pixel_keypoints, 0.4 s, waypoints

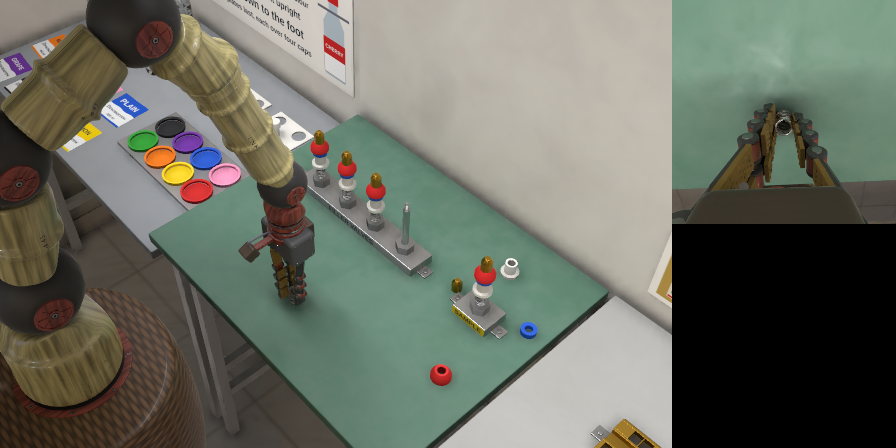R -79 124 1499, 3 69 73, 64 54 -54, 19. Base. Camera 1203, -3 -69 -73

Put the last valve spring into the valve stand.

R509436468507503466514512473
